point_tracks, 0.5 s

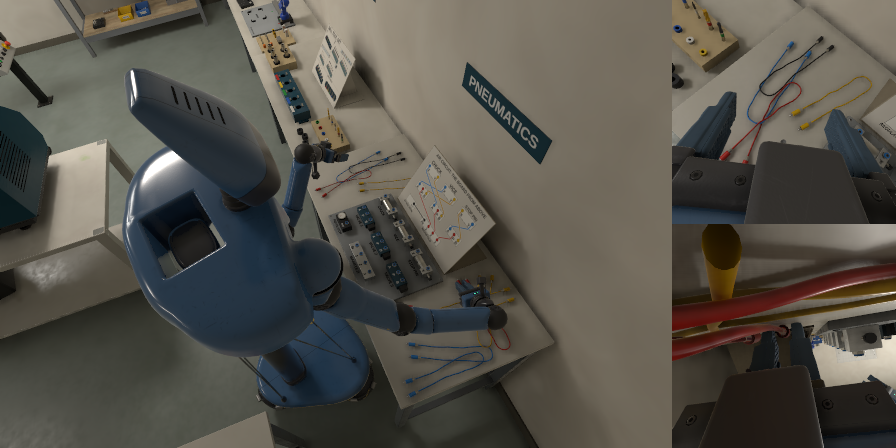R 477 233 1389, -17 -31 94, -96 28 -8, 16. L -2 -296 1520, 50 -18 84, 81 43 -39, 94. Base. Camera 2134, -10 -57 -82
0: (477.0, 300.4, 1.277)
1: (464.8, 282.9, 1.391)
2: (455.9, 285.7, 1.388)
10: (318.9, 152.4, 1.419)
11: (345.8, 156.8, 1.498)
12: (323.6, 147.2, 1.542)
base: (0.000, 0.000, 0.000)

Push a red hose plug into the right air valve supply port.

0: (475.6, 299.7, 1.285)
1: (461.5, 282.9, 1.398)
2: (456.7, 284.4, 1.397)
10: (319.2, 152.2, 1.420)
11: (346.1, 156.7, 1.499)
12: (323.8, 147.1, 1.544)
base: (0.000, 0.000, 0.001)
